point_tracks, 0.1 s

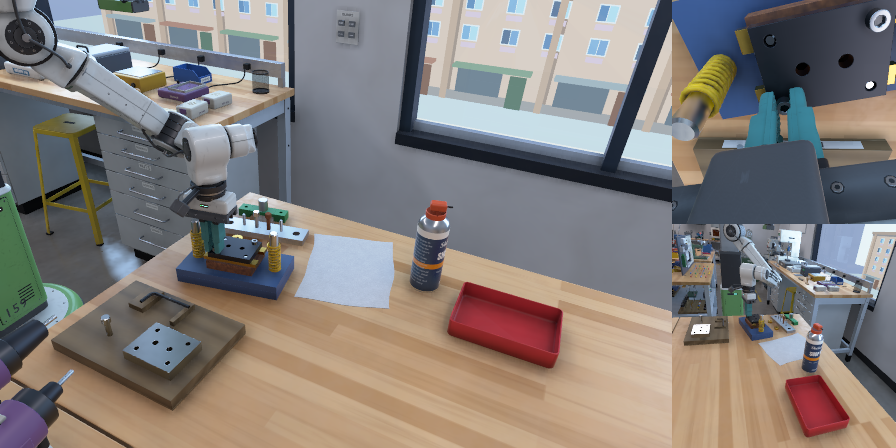R -259 44 1027, -5 86 51, 97 17 -20, 11. Base. Camera 667, 4 -86 -51
0: (208.6, 193.7, 0.965)
1: (206.8, 242.5, 1.030)
2: (220.3, 245.1, 1.023)
base: (0.000, 0.000, 0.000)

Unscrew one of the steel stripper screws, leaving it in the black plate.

0: (208.6, 193.4, 0.965)
1: (203.0, 242.3, 1.028)
2: (224.1, 244.7, 1.024)
